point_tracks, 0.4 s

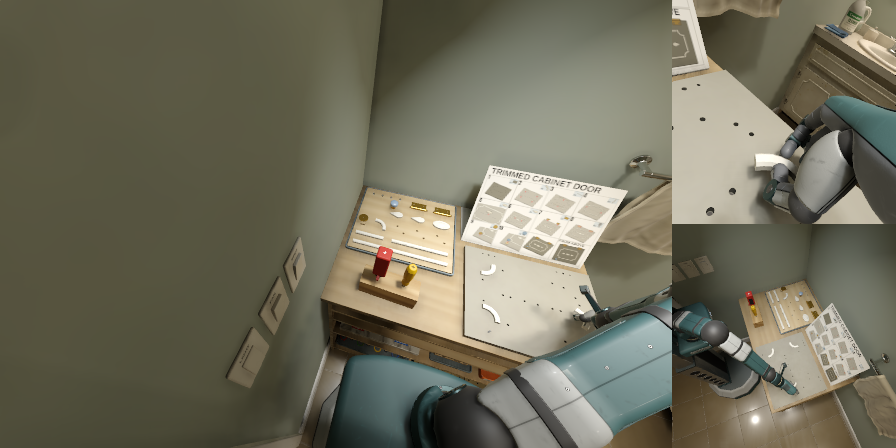R 764 289 780, 0 35 94, 100 0 0, 3, tips 18 34 106, 18 58 108, 7 45 64. Base. Camera 837, 0 -63 -78
0: (623.8, 316.3, 0.668)
1: (578.3, 316.3, 0.780)
2: (585.7, 316.3, 0.780)
3: (0.018, 0.034, 0.106)
4: (0.018, 0.058, 0.108)
5: (0.007, 0.045, 0.064)
base: (0.000, 0.000, 0.000)

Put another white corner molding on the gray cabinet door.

0: (630.3, 324.0, 0.668)
1: (584.7, 323.2, 0.780)
2: (591.4, 323.3, 0.780)
3: (0.018, 0.035, 0.105)
4: (0.018, 0.056, 0.107)
5: (0.007, 0.045, 0.066)
